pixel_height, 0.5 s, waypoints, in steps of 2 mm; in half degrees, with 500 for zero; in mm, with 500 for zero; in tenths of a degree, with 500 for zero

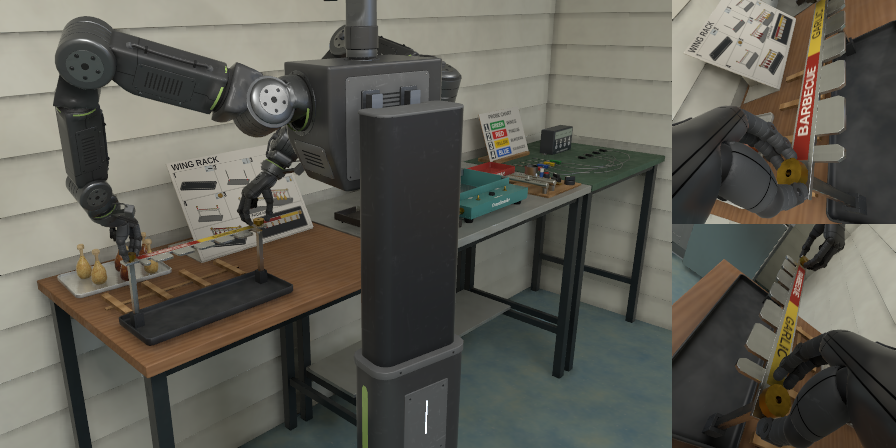R -205 496 1524, -1 100 1, -86 0 -50, 36, tips 12 15 105, 20 63 105, 6 64 106, -8 34 55, -18 33 50. L -460 496 1294, -1 100 0, -18 0 -98, 20, tips 14 -24 104, 20 -56 105, 6 -56 105, -8 -33 49, -18 -34 44. Base. Camera 1534, -1 32 95, 100 2 0

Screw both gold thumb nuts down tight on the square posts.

R257218519500427499500t500500500i500499500m500500500r500500499l500500499 L129254519499621499486t500476491i498513496m499510495r500499499l500500499 B500500500
